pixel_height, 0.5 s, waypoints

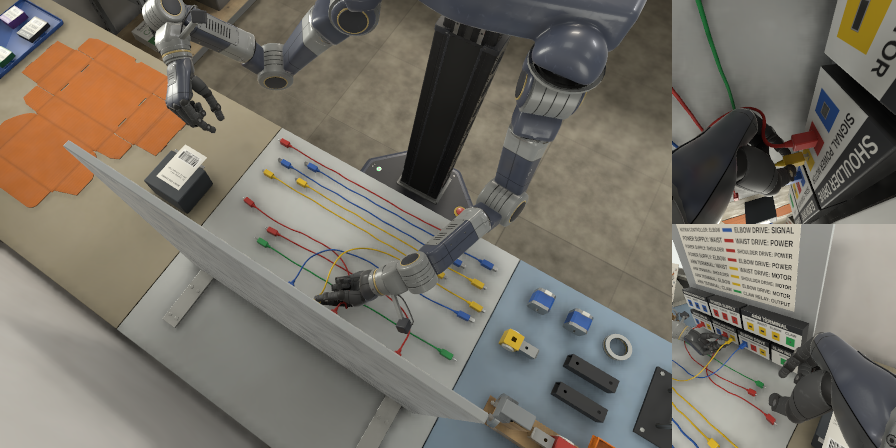R -286 783 567, 53 79 -32, -32 -17 -93, 12, tips 15 28 125, 15 66 126, 6 44 74, -10 40 66, -22 39 60. L -61 985 220, -100 0 -9, 0 -100 -3, 2, tips 14 -34 124, 16 -58 125, 6 -45 63, -10 -43 56, -22 -41 51. Base. Camera 1056, -2 92 38, 100 3 0

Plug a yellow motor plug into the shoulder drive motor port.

R213121272500500500499t500500500i500500500m500500500r500500500l500500500 L319301076500500500498t505468485i506531483m500500500r500501500l500499500 B500500500
